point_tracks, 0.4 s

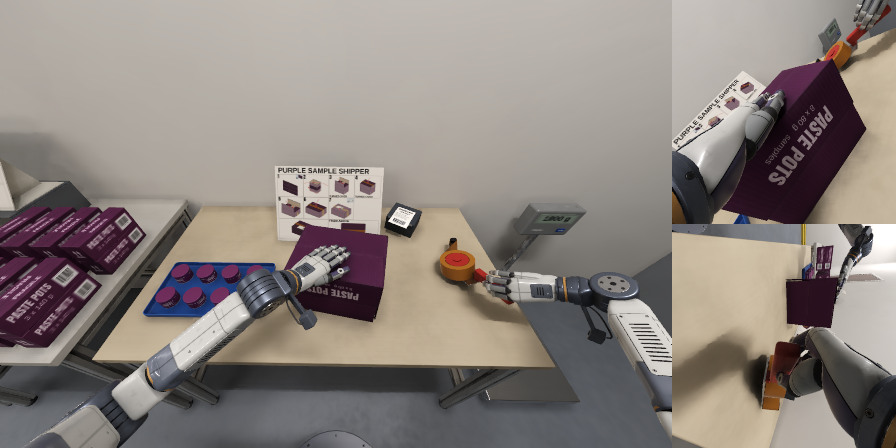R 477 184 666, -12 4 99, -99 10 -12, 16, tips 12 38 123, 22 67 125, 4 71 126, -12 63 121, -28 65 110. L -28 165 620, 22 52 83, -60 74 -30, 31, tips 56 -104 74, 27 -145 95, 4 -154 102, -18 -145 97, -39 -123 85. Base. Head 0 43. Camera 688, 0 -73 -68
0: (536.1, 296.2, 0.547)
1: (500.9, 284.0, 0.668)
2: (489.9, 285.6, 0.664)
3: (0.012, 0.038, 0.123)
4: (0.022, 0.067, 0.125)
5: (0.004, 0.071, 0.126)
6: (-0.012, 0.063, 0.121)
7: (-0.028, 0.065, 0.110)
10: (311.7, 267.0, 0.521)
11: (319.1, 290.1, 0.612)
12: (330.5, 275.0, 0.628)
13: (0.056, -0.104, 0.074)
14: (0.027, -0.145, 0.095)
15: (0.004, -0.154, 0.102)
16: (-0.018, -0.145, 0.097)
17: (-0.039, -0.123, 0.085)
base: (0.000, 0.000, 0.000)
head: (0.000, 0.749)

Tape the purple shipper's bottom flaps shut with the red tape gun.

0: (548.6, 253.7, 0.507)
1: (509.1, 260.7, 0.623)
2: (502.1, 261.8, 0.620)
3: (0.021, 0.067, 0.109)
4: (0.020, 0.045, 0.117)
5: (0.004, 0.058, 0.121)
6: (-0.012, 0.064, 0.121)
10: (313.1, 267.6, 0.528)
11: (320.7, 289.9, 0.619)
12: (328.9, 279.5, 0.631)
13: (0.056, -0.103, 0.074)
14: (0.027, -0.142, 0.099)
15: (0.006, -0.143, 0.113)
16: (-0.018, -0.143, 0.099)
17: (-0.040, -0.123, 0.085)
head: (0.002, 0.749)
